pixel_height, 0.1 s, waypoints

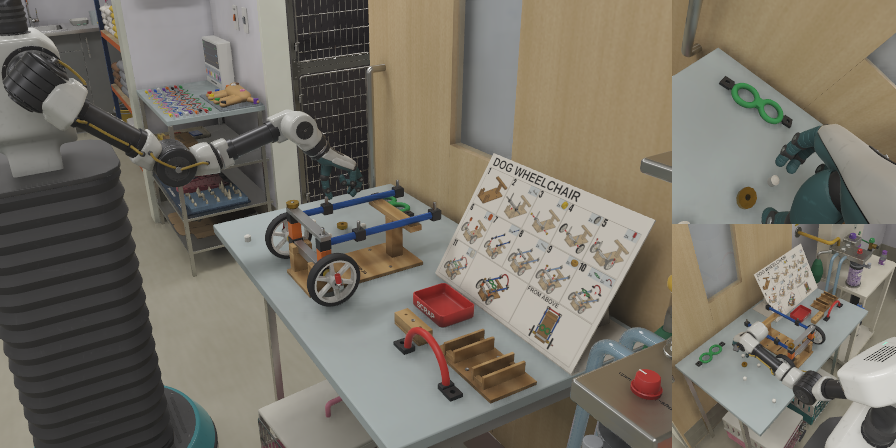R -19 629 1554, 0 100 0, 93 0 38, 45, tips 15 17 124, 24 77 125, 6 78 125, -10 41 66, -21 39 60. Base. Camera 734, -2 42 91, 100 5 0

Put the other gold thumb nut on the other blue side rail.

R341203073500500499501t500500500r500500500l500500500 B500500501
